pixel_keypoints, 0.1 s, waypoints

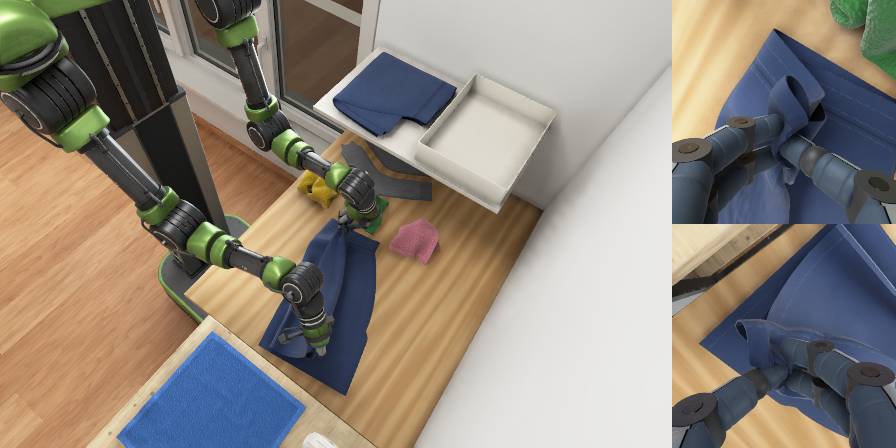R -54 299 1082, -5 51 86, -44 -78 44, 0, tips 0 -5 145, 12 6 147, -12 8 147. L 38 7 1315, -36 38 85, 93 25 28, 0, tips 0 5 143, 12 -9 146, -12 -8 147. Base. Camera 1241, 5 -52 -85

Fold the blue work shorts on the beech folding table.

R487663515487689513484678513t500529480i500473485m500475486 L534485504518507502512505501t500474483i500523488m500525486 B500500500
